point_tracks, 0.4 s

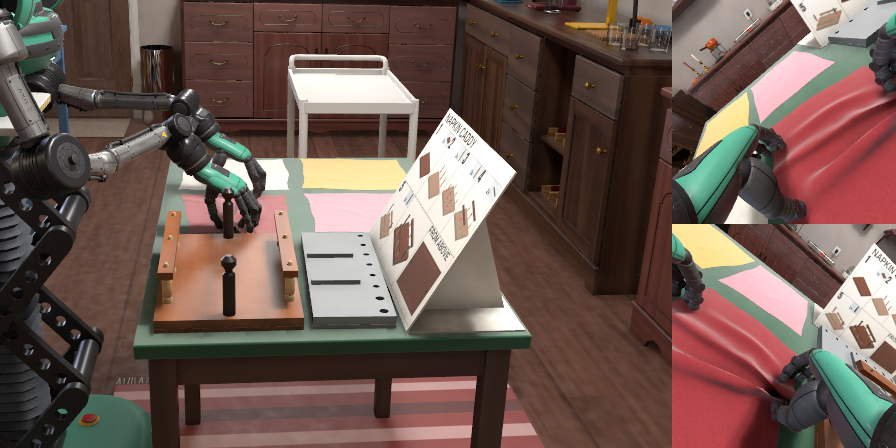R -215 -2 1822, -2 92 39, 100 0 6, 36, tips 16 28 123, 21 70 124, 4 88 125, -12 89 122, -27 91 109. L -224 -70 2010, -1 95 31, -100 1 -5, 80, tips 15 1 124, 21 -90 126, 4 -97 125, -13 -91 122, -27 -89 109. Base. Camera 1406, 3 -94 -34
0: (226.8, 165.7, 1.776)
1: (214.2, 222.0, 1.821)
2: (242.3, 222.0, 1.824)
3: (0.016, 0.028, 0.123)
4: (0.021, 0.070, 0.124)
5: (0.004, 0.088, 0.125)
6: (-0.012, 0.089, 0.122)
7: (-0.027, 0.091, 0.109)
10: (233.0, 138.4, 1.973)
11: (211.9, 191.5, 2.007)
12: (257.1, 191.2, 2.013)
13: (0.015, 0.001, 0.124)
14: (0.021, -0.090, 0.126)
15: (0.004, -0.097, 0.125)
16: (-0.013, -0.091, 0.122)
17: (-0.027, -0.089, 0.109)
base: (0.000, 0.000, 0.000)

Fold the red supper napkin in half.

0: (227.6, 167.6, 1.776)
1: (218.6, 224.0, 1.821)
2: (240.1, 223.9, 1.823)
3: (0.016, 0.029, 0.123)
4: (0.021, 0.064, 0.124)
5: (0.004, 0.074, 0.124)
6: (-0.012, 0.068, 0.122)
7: (-0.027, 0.071, 0.109)
10: (233.6, 139.7, 1.974)
11: (215.8, 192.6, 2.008)
12: (253.8, 192.4, 2.013)
13: (0.016, -0.015, 0.125)
14: (0.021, -0.084, 0.126)
15: (0.004, -0.092, 0.125)
16: (-0.013, -0.088, 0.122)
17: (-0.028, -0.090, 0.109)
